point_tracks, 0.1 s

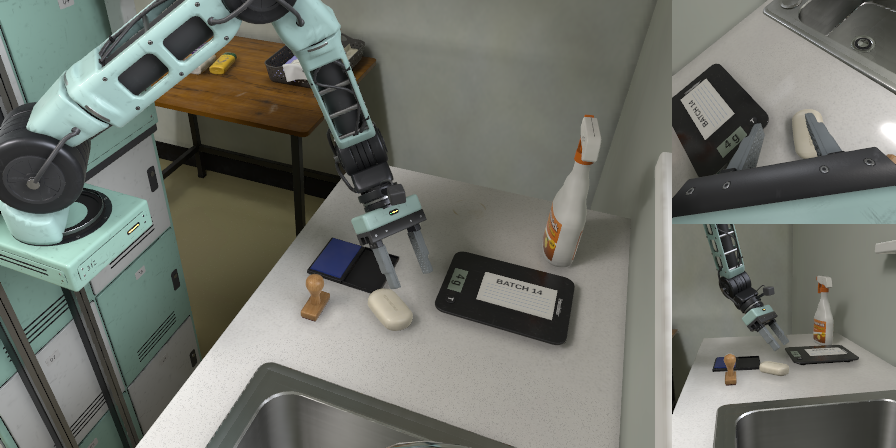R 123 83 983, 36 93 2, -84 34 -43, 58. Camera 748, 0 -79 -61
0: (382.7, 205.7, 0.981)
1: (426.8, 264.1, 1.000)
2: (390.2, 281.6, 0.966)

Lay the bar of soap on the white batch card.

0: (366.5, 206.1, 0.984)
1: (414.3, 264.6, 1.003)
2: (363.9, 284.2, 0.965)
